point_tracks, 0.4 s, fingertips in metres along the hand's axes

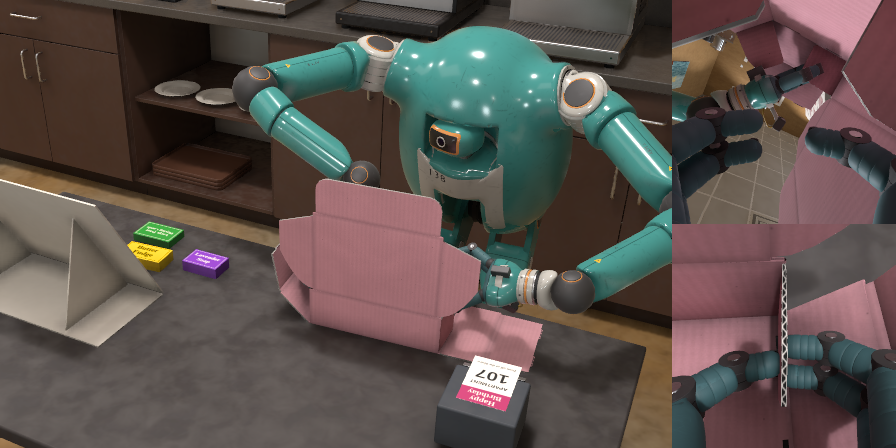R -29 133 1579, -33 93 -14, -91 -28 30, 0, tips 0 -10 129, 12 7 130, -12 5 130. L 189 93 1506, -88 -9 47, -36 76 -54, 28, tips 0 23 129, 12 -22 131, -12 -22 131. Base. Camera 910, 1 -88 -48
0: (340.7, 233.8, 1.595)
1: (324.3, 294.9, 1.576)
2: (314.7, 291.7, 1.582)
3 thumb: (0.000, -0.010, 0.129)
4 index: (0.012, 0.007, 0.130)
5 middle: (-0.012, 0.005, 0.130)
10: (505.0, 282.9, 1.450)
11: (436.0, 285.3, 1.493)
12: (443.9, 264.4, 1.519)
13 thumb: (0.000, 0.023, 0.129)
14 index: (0.012, -0.022, 0.131)
15 middle: (-0.012, -0.022, 0.131)
base: (0.000, 0.000, 0.000)

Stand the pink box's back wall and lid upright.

0: (340.6, 236.0, 1.596)
1: (324.1, 297.1, 1.578)
2: (314.5, 293.8, 1.583)
3 thumb: (0.000, 0.002, 0.120)
4 index: (0.012, -0.004, 0.125)
5 middle: (-0.012, -0.005, 0.123)
10: (504.0, 288.8, 1.454)
11: (435.3, 290.9, 1.498)
12: (443.1, 269.7, 1.523)
13 thumb: (0.000, 0.022, 0.129)
14 index: (0.012, -0.021, 0.131)
